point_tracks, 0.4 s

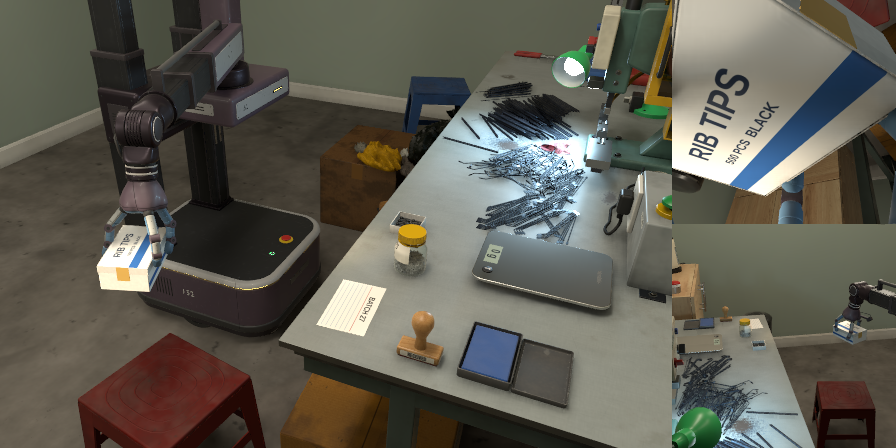R -379 57 1165, -3 96 26, 100 3 0, 103, tips 0 -79 146, 39 30 147, -39 31 147. Camera 1302, 1 -86 -50
0: (142.2, 192.8, 1.134)
1: (114.9, 250.6, 1.165)
2: (176.4, 252.5, 1.166)
3: (0.000, -0.079, 0.146)
4: (0.039, 0.030, 0.147)
5: (-0.039, 0.031, 0.147)

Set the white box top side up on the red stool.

0: (145.8, 214.4, 1.157)
1: (122.6, 270.5, 1.189)
2: (175.6, 272.1, 1.189)
3: (-0.001, -0.057, 0.151)
4: (0.036, 0.013, 0.146)
5: (-0.031, 0.007, 0.144)
